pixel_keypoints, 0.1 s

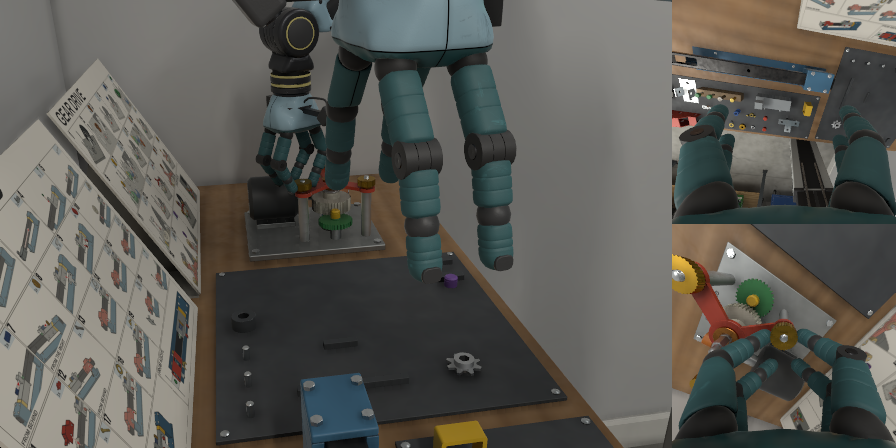R -64 -70 1006, 1 92 39, -73 28 -63, 24, tips 18 -20 131, 19 20 131, -19 16 130, -19 -15 130. L 38 -13 362, 2 92 39, -31 -37 88, 112, tips 19 66 131, 19 -66 131, -19 -66 131, -19 66 131. Base. Camera 1286, -2 -92 -39

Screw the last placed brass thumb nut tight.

R463317505474429493457431518t500510497i500484494m500490496r500510496 L573130500 B500500500
